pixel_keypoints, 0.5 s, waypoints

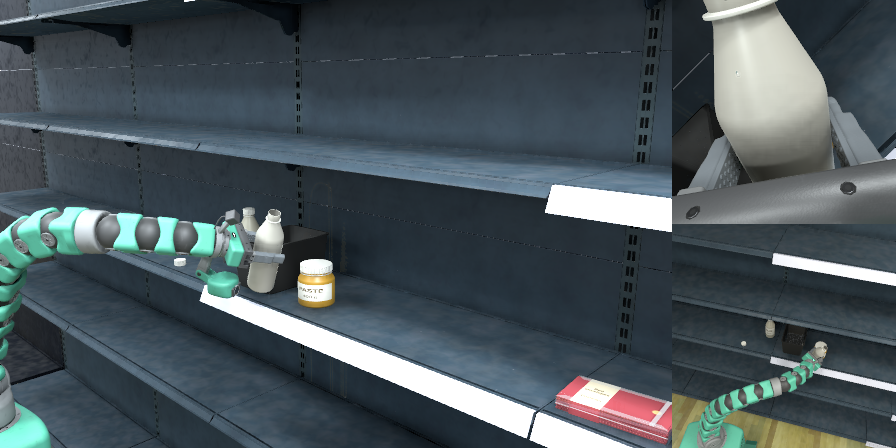R -141 57 1508, 87 13 48, 33 57 -75, 62. Camera 541, 0 -98 -22

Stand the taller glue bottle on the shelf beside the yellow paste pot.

R434553492480552487490567482
